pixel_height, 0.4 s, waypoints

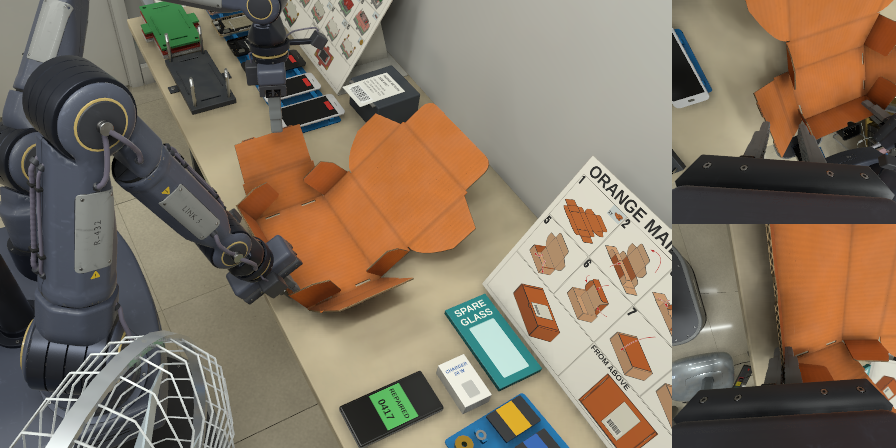R -49 943 659, 42 88 22, 77 -48 42, 3. L -86 806 945, 6 98 -21, 8 -21 -97, 40. Base. Camera 977, 2 76 65, 100 -3 0

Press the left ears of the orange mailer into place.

R294286034491500517498 L292121177525553501527 B500500500
